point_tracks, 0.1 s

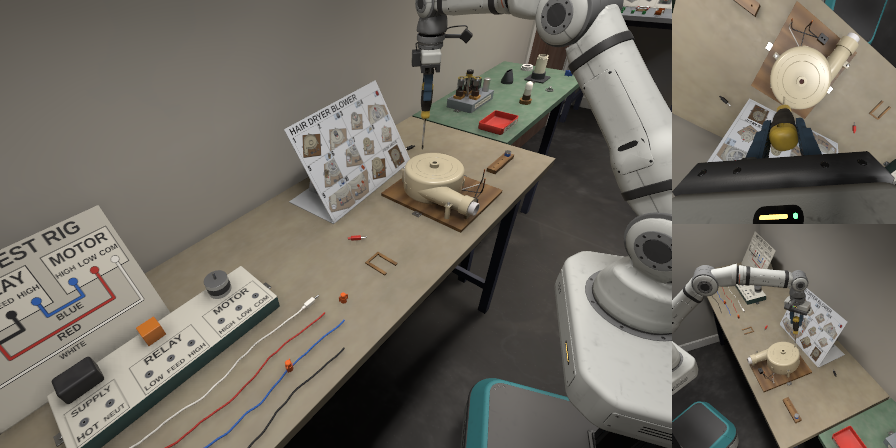R 252 -363 1030, 8 77 64, -11 64 -76, 32. Base. Camera 701, -8 -76 -64
0: (429.2, 46.1, 0.953)
1: (425.0, 88.9, 1.050)
2: (426.4, 96.0, 1.010)
base: (0.000, 0.000, 0.000)

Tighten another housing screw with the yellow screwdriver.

0: (419.4, 49.5, 0.959)
1: (412.8, 92.7, 1.051)
2: (420.4, 97.6, 1.021)
